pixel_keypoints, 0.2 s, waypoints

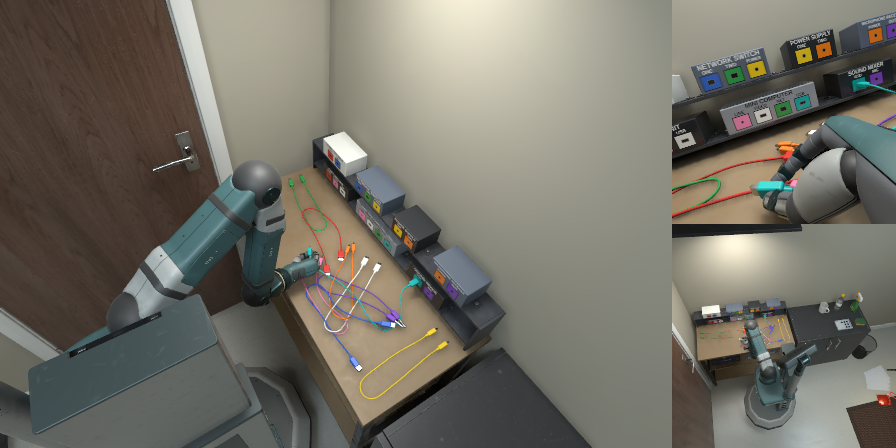R -81 94 1155, 9 -33 94, 99 -3 -11, 0, tips 15 37 124, 17 57 126, 6 45 63. Base. Camera 977, 3 -65 -76

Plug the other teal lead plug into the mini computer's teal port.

R466555491470539496476538496t501510497i501488496m500500500 B500500500
